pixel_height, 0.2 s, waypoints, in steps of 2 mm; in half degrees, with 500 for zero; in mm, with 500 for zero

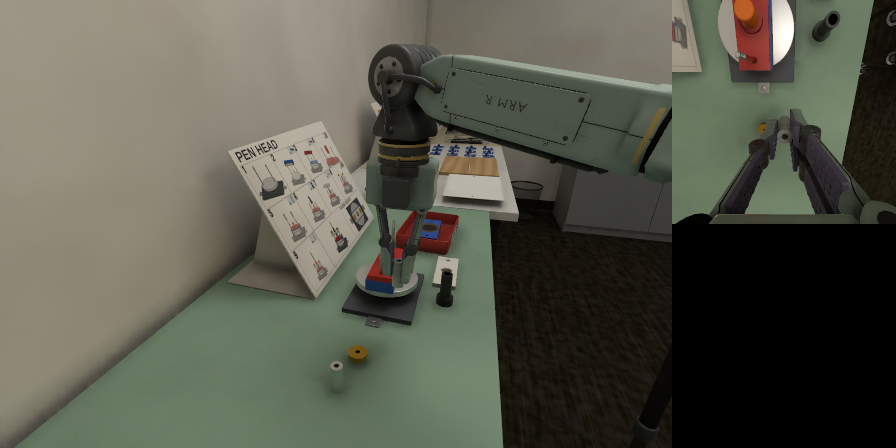R 83 252 461, 0 100 0, 94 0 -34, 13. Camera 1186, -1 38 92, 100 2 0

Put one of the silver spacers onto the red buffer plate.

R390232482500500500487
